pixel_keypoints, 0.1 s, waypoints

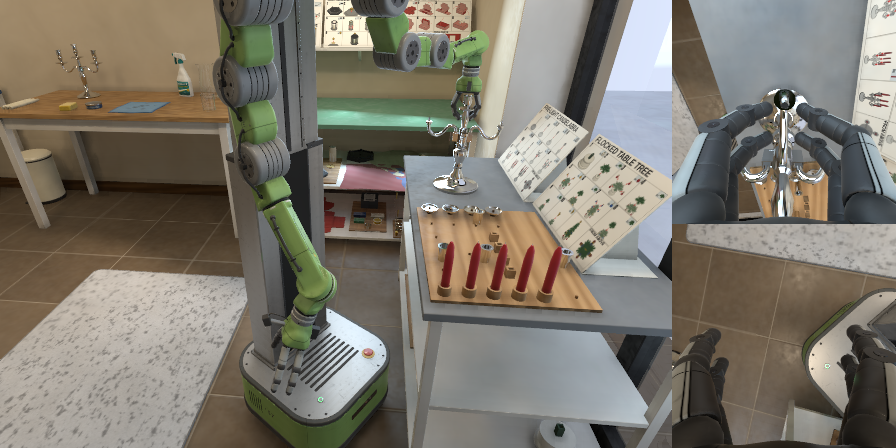R -137 356 1016, -37 86 34, -14 -42 90, 126, tips 18 -74 147, 18 74 147, -18 74 147, -18 -74 147. L 495 -418 1557, 1 86 51, 97 12 -22, 24, tips 18 20 147, 18 -20 147, -18 -20 147, -18 20 147. Base. Camera 1379, -1 -87 -49

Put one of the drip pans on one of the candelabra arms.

R461654500446742500445678500t500500500i500500500m500500500r500500500 L632271486635322485618320487t500511500i500489500m500489500r500510500 B500500500
